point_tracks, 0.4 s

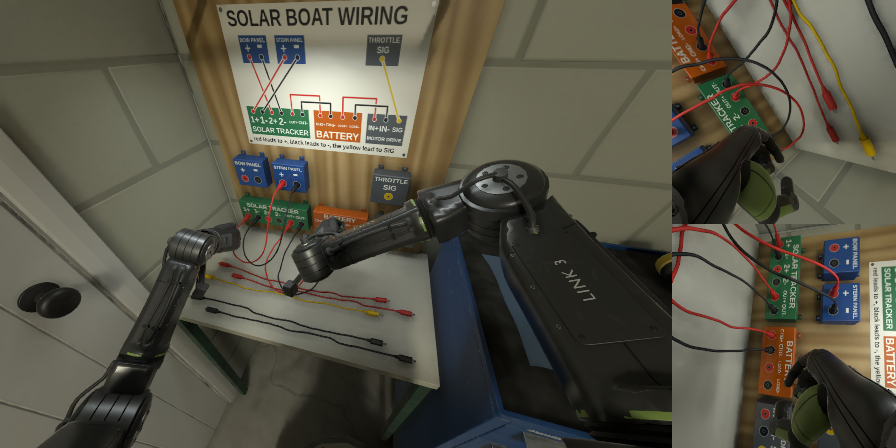R 21 54 614, 62 23 75, -50 -63 60, 10, tips 18 29 106, 17 65 108, 6 44 74, -10 41 66, -22 39 59. L -355 49 667, -71 -5 70, -71 3 -71, 11, tips 18 -29 106, 18 -65 108, 7 -44 74, -10 -40 66, -21 -39 59. Base. Head -2 39. Camera 584, 0 -77 -63
0: (312.0, 234.4, 0.524)
1: (345.4, 246.6, 0.605)
2: (339.7, 239.1, 0.623)
3: (0.018, 0.029, 0.106)
4: (0.017, 0.065, 0.108)
5: (0.006, 0.044, 0.074)
6: (-0.010, 0.041, 0.066)
7: (-0.022, 0.039, 0.059)
10: (231.0, 244.2, 0.583)
11: (210.0, 240.0, 0.656)
12: (221.2, 239.1, 0.678)
13: (0.018, -0.029, 0.106)
14: (0.018, -0.065, 0.108)
15: (0.007, -0.044, 0.074)
16: (-0.010, -0.040, 0.066)
17: (-0.021, -0.039, 0.059)
base: (0.000, 0.000, 0.000)
head: (-0.034, 0.682)

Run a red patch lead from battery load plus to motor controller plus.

0: (326.2, 248.8, 0.543)
1: (360.8, 265.5, 0.603)
2: (356.9, 256.9, 0.625)
4: (0.017, 0.065, 0.107)
6: (-0.010, 0.041, 0.065)
10: (230.3, 244.2, 0.591)
11: (206.9, 247.6, 0.658)
12: (217.4, 243.9, 0.681)
13: (0.019, -0.028, 0.107)
14: (0.018, -0.065, 0.107)
head: (-0.032, 0.681)
